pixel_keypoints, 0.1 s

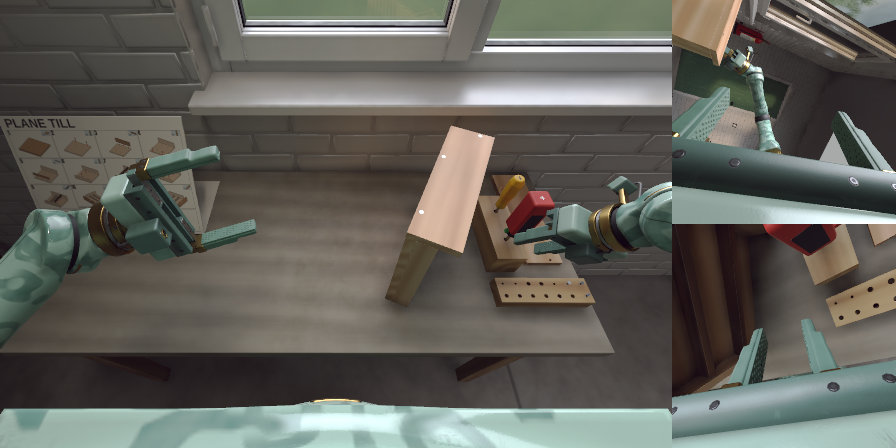R 362 36 574, -30 22 93, 90 39 20, 38. L -133 -35 388, 96 -28 5, -16 -68 -72, 110. Base. Head 0 55. Camera 703, 0 -57 -82

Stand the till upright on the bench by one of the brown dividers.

R743534540663518521681540535 L300496501 B500500500 E500500
